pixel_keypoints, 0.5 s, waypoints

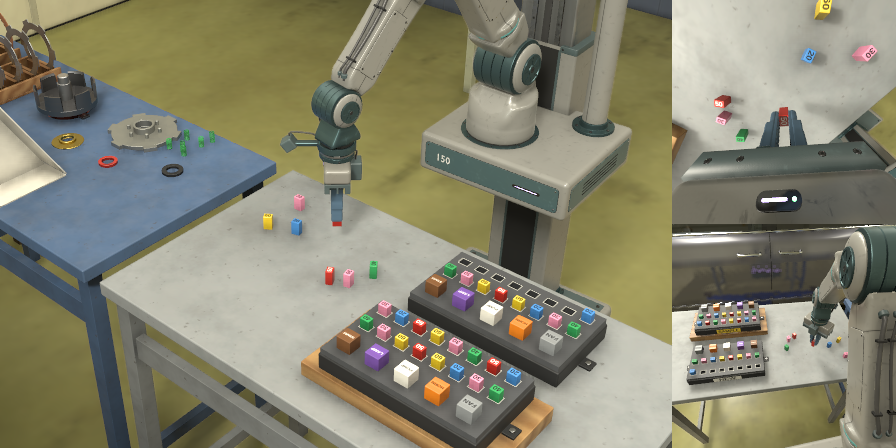R 1 -23 1852, 0 83 56, -2 -56 83, 12. Camera 1107, 0 -82 -57

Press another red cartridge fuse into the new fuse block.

R565416461566505466559498459
